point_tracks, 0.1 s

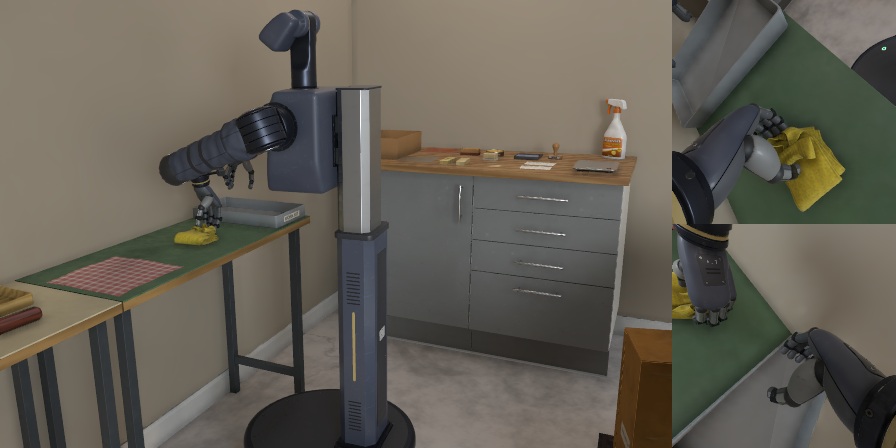R -344 -138 2349, 2 97 24, -100 -1 9, 58, tips 15 10 124, 21 83 125, 4 83 125, -13 84 122, -28 85 109. L -432 5 2176, -21 97 -12, -49 -21 -84, 59, tips 15 -10 124, 21 -83 125, 4 -83 125, -12 -84 122, -28 -85 109. Base. Camera 585, -2 -97 -25
0: (237.4, 151.4, 2.320)
1: (249.8, 184.6, 2.345)
2: (228.5, 184.6, 2.353)
3: (0.015, 0.010, 0.124)
4: (0.021, 0.083, 0.125)
5: (0.004, 0.083, 0.125)
6: (-0.013, 0.084, 0.122)
7: (-0.028, 0.085, 0.109)
10: (213.7, 189.7, 2.191)
11: (197.3, 221.9, 2.143)
12: (212.9, 226.8, 2.209)
13: (0.015, -0.010, 0.124)
14: (0.021, -0.083, 0.125)
15: (0.004, -0.083, 0.125)
16: (-0.012, -0.084, 0.122)
17: (-0.028, -0.085, 0.109)
base: (0.000, 0.000, 0.000)

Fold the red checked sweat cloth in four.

0: (237.7, 151.5, 2.321)
1: (250.2, 184.7, 2.347)
2: (228.8, 184.7, 2.354)
4: (0.021, 0.084, 0.125)
5: (0.004, 0.084, 0.125)
7: (-0.028, 0.086, 0.109)
10: (213.9, 189.3, 2.191)
11: (197.5, 221.4, 2.143)
12: (213.1, 226.5, 2.210)
13: (0.015, -0.009, 0.125)
17: (-0.028, -0.086, 0.109)
